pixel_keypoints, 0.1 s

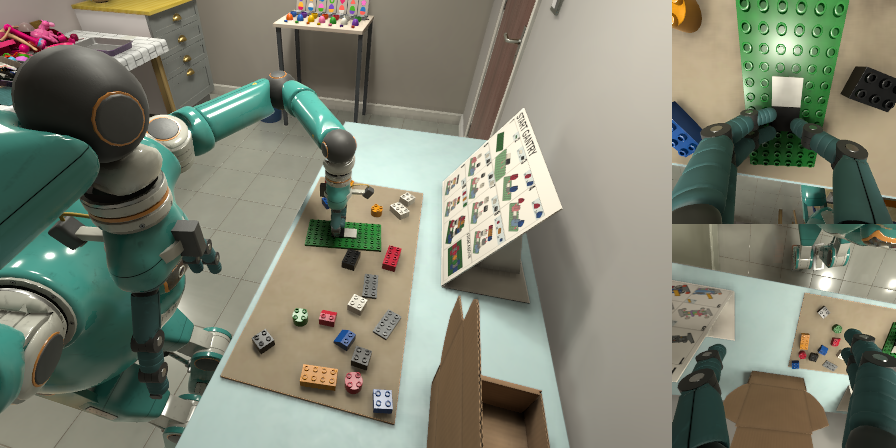R -165 98 389, -1 74 67, 3 -67 74, 126, tips 0 -75 146, 12 74 147, -12 74 147. L 3 9 915, -1 74 68, -10 67 -73, 15, tips 0 16 144, 12 -16 145, -12 -16 145. Base. Camera 1454, 2 -74 -67

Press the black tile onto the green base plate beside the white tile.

R313514502324733501370558501 L501454510500513516501504504t500498500i500503500m500503500 B500500500
